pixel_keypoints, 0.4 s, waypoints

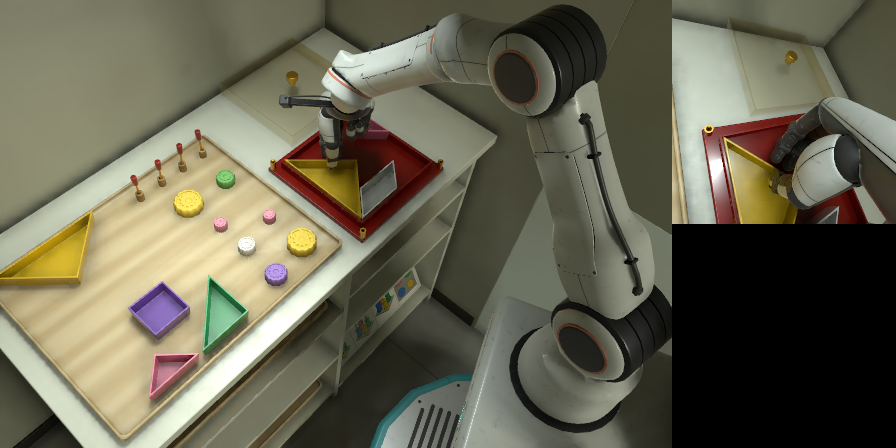R -9 -144 1326, -5 73 68, -2 -68 73, 13, tips 21 49 176, 34 83 178, 9 84 178, -14 58 90, -31 57 81. Base. Camera 1044, 4 -58 -81

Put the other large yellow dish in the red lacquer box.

R461324462465409463462391467t500500500i500500500m500500500r500499504l501499503
